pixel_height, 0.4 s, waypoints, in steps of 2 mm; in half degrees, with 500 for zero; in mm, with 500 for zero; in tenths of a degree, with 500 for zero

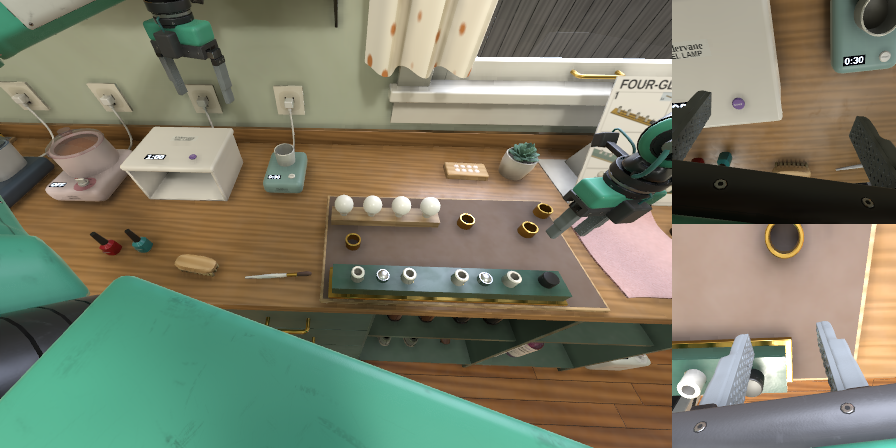R 456 396 291, -1 100 0, 100 1 10, 50. L -282 249 550, 0 100 0, 95 0 -32, 110. Base. Camera 1369, 0 79 61, 100 0 0

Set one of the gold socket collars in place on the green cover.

R565193482501446499500 L203091560 B500500500
